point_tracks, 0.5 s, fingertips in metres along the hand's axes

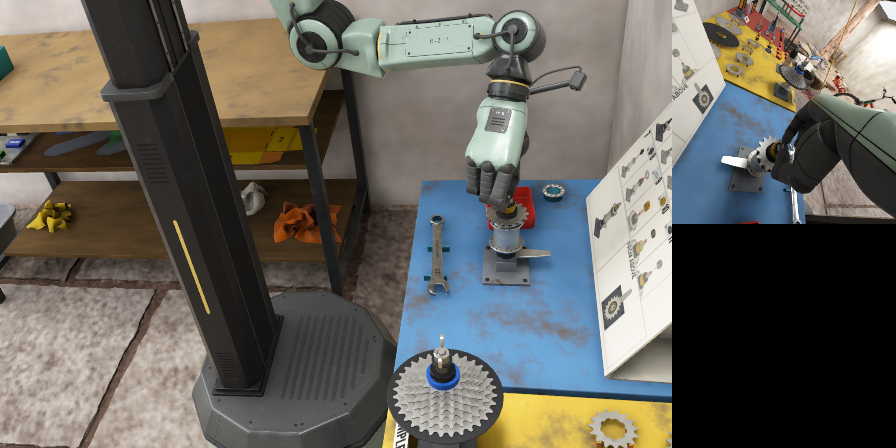R 274 -35 1131, 12 79 60, -48 57 -67, 4, tips 22 38 128, 25 69 130, 8 52 90, -13 48 80. Base. Camera 1679, -14 -77 -62
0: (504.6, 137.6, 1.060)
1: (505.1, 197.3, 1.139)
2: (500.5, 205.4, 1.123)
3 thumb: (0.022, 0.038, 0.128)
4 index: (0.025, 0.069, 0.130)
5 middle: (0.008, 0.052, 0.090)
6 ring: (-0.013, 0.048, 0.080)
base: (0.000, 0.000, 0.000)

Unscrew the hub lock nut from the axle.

0: (504.4, 137.6, 1.060)
1: (504.0, 197.9, 1.139)
2: (502.4, 205.0, 1.124)
3 thumb: (0.026, 0.062, 0.116)
4 index: (0.029, 0.046, 0.116)
5 middle: (0.008, 0.051, 0.083)
6 ring: (-0.013, 0.048, 0.073)
